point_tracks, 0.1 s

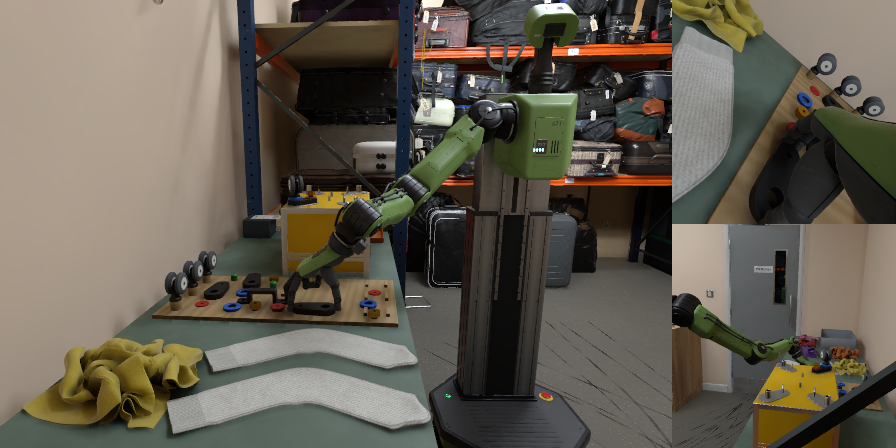R -47 179 921, 1 96 27, -100 -1 9, 89, tips 15 -3 124, 24 100 125, 6 101 125, -10 40 63. Base. Camera 391, 0 -98 -20
0: (312.4, 252.7, 0.889)
1: (338.4, 304.3, 0.916)
2: (289.7, 303.1, 0.926)
3: (0.015, -0.003, 0.124)
4: (0.024, 0.100, 0.125)
5: (0.006, 0.101, 0.125)
6: (-0.010, 0.040, 0.063)
base: (0.000, 0.000, 0.000)

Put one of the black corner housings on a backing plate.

0: (312.6, 249.7, 0.888)
1: (335.2, 301.4, 0.916)
2: (293.1, 300.2, 0.924)
3: (0.016, 0.030, 0.124)
4: (0.022, 0.083, 0.128)
5: (0.006, 0.086, 0.125)
6: (-0.010, 0.040, 0.060)
